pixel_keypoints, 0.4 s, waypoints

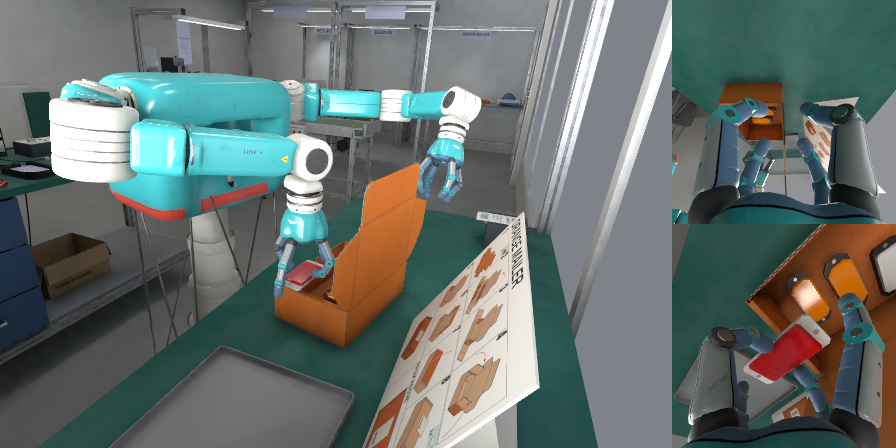R -59 89 723, -5 93 37, 88 22 -43, 35, tips 0 -24 111, 76 0 121, 0 25 111, -76 0 122. L 228 -70 919, -28 96 -1, 93 28 25, 50, tips 0 32 123, 32 0 123, 0 -32 123, -32 0 123. Base. Camera 475, 5 -93 -37

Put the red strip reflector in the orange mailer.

R505474614493553603511562612t500504498i501500500m500494498r499500499 L611380501608461500585449502t500500500i499500500m500500500r500500500 B500500500
